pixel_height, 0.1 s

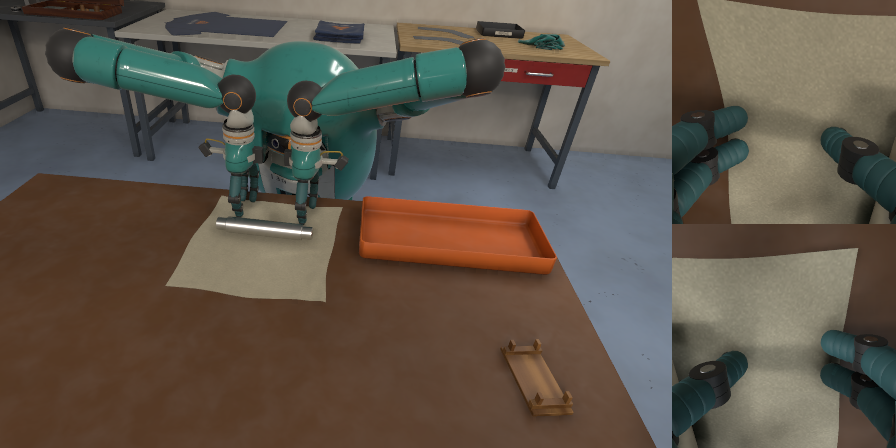R -170 517 835, 0 100 1, 12 -1 99, 45, tips 0 -32 145, 12 31 146, -12 31 146. L -38 517 820, 0 100 1, -11 1 -99, 45, tips 0 32 145, 12 -30 146, -12 -30 146. Base. Camera 533, 3 56 83, 100 -5 0

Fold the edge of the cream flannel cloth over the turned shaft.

R243204013501499500493t500504500i500496500m500496500 L304211012501500500492t500496500i500505500m500505500 B500500500
